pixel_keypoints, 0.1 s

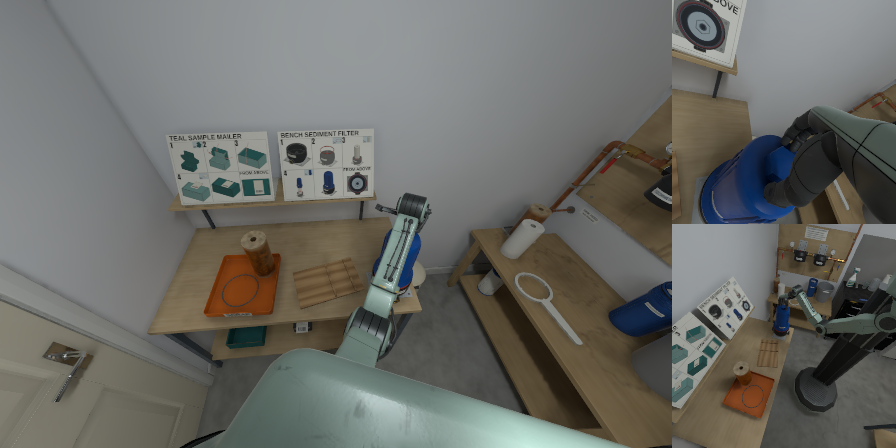R 263 36 853, 0 70 71, 57 -59 58, 69, tips 20 13 149, 27 101 149, 5 100 149, -16 100 146. Base. Head -75 46. Camera 1020, 0 -70 -72

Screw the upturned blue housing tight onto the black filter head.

R575478499567524500568502501t500507500i500498501m500500501r500498500 B500500500 E501500
